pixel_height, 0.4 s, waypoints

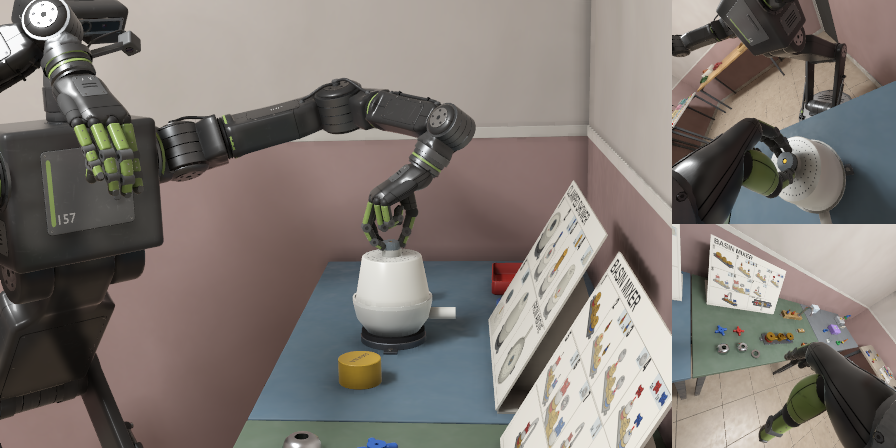R -298 210 1265, 0 100 0, 63 0 -78, 96, tips 15 -12 123, 21 106 124, 4 106 125, -13 107 122, -28 104 102. L 83 405 1682, 0 100 1, 99 -1 14, 20, tips 14 -31 123, 24 -65 125, 5 -67 125, -10 -40 61, -21 -40 55. Base. Camera 586, -1 22 98, 100 4 0

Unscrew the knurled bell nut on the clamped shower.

R111179375500500500500 L390239183499391499485t504476491i498513496m500514495r500499496l500498497 B500500500
